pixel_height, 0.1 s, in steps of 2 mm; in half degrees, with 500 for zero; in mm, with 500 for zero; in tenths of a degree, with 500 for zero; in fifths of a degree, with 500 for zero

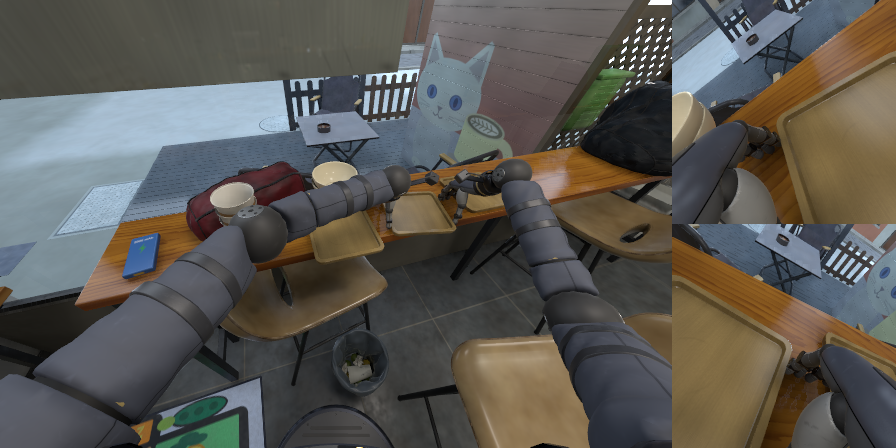R 361 477 550, -13 99 -1, -5 0 100, 96, tips 15 -12 122, 20 101 125, 4 106 125, -13 107 121, -28 103 103. L 153 479 532, 12 99 2, 15 1 -99, 96, tips 12 11 123, 20 -106 124, 4 -106 126, -13 -106 122, -28 -104 102. Base. Head 0 45. Camera 1494, 0 71 71, 100 0 0

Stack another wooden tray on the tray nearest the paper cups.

R444207509500498501488t504504501i506490502m500500500r500500500l500501500 L385211509499501499500t513498500i505498499m500498500r500500500l501501500 B500500500
